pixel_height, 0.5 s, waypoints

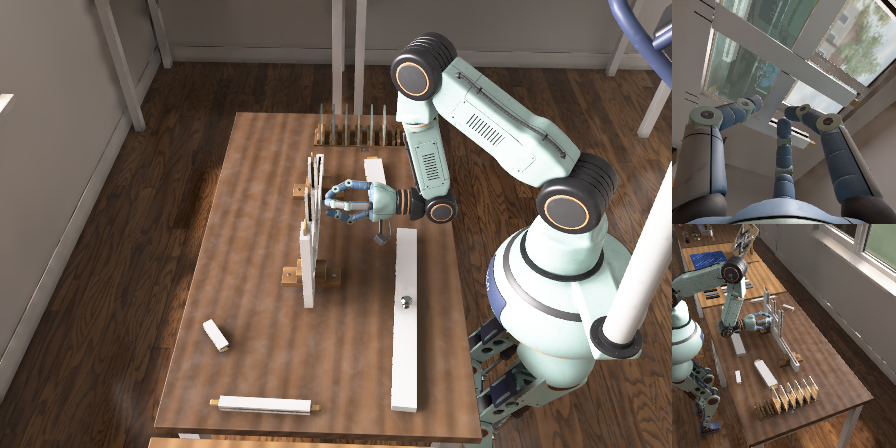R -12 925 955, -100 0 3, 0 -100 0, 21, tips 0 -37 147, 9 5 147, -9 5 146. Base. Camera 1097, 0 72 69, 100 0 0

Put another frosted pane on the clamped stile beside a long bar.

R335192166509508486501t500514499i506504499m493504500
